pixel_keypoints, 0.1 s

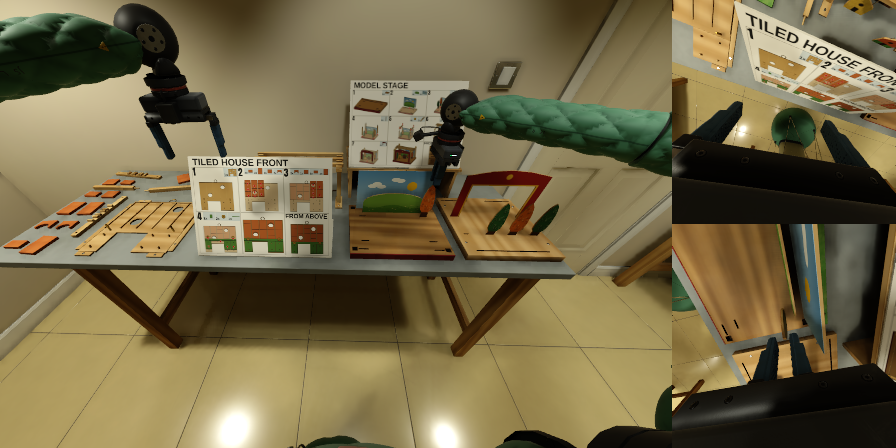R 320 -143 720, 0 76 65, 3 -65 76, 17. L -331 -170 531, 0 76 65, 100 -6 7, 110. Base. Camera 517, 0 -76 -65

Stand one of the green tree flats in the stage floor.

R615375490 L336306501
